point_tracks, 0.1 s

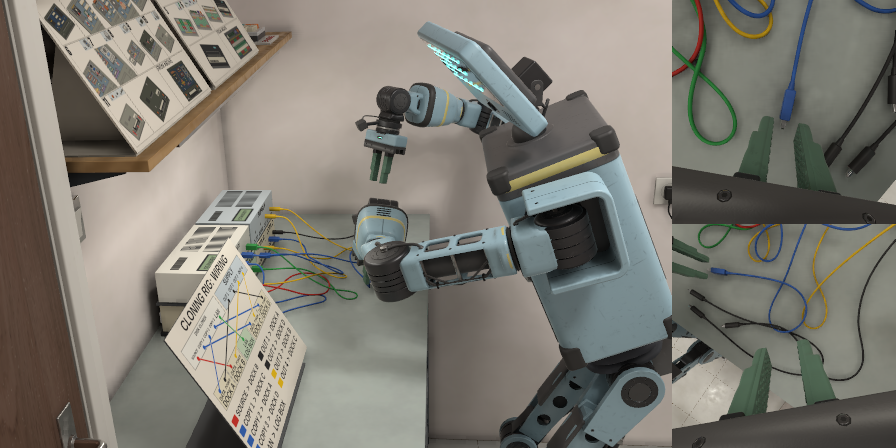R 114 -124 2111, -18 97 18, -66 -25 70, 26. L 91 134 1979, -8 76 65, 94 -17 31, 21. Base. Camera 900, -5 -93 -37
0: (386.2, 132.2, 2.089)
1: (383.9, 178.5, 2.094)
2: (371.7, 174.9, 2.127)
10: (376.8, 240.8, 1.901)
11: (379.0, 274.9, 1.985)
12: (363.9, 278.1, 1.972)
base: (0.000, 0.000, 0.000)

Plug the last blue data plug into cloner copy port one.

10: (376.4, 243.0, 1.906)
11: (378.7, 276.9, 1.990)
12: (363.6, 280.1, 1.978)
